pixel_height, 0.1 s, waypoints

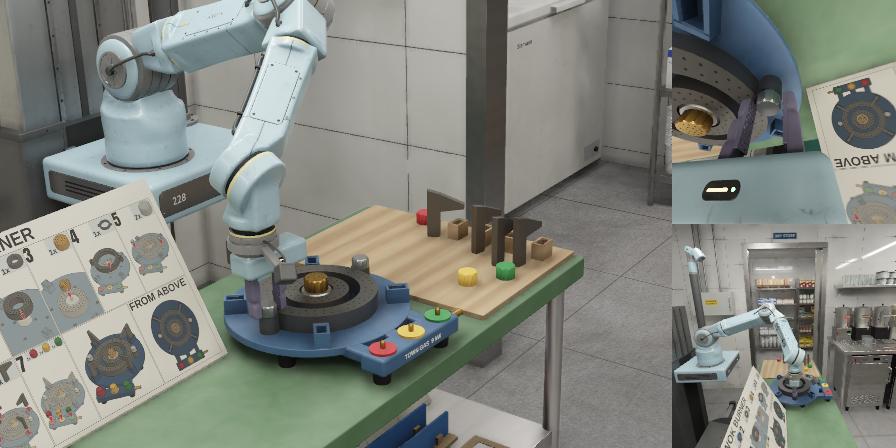R -133 668 1386, 0 100 0, -73 0 -68, 33. Base. Camera 746, -1 37 93, 100 4 0

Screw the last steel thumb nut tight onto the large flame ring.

R262308078500450500499 B500499500
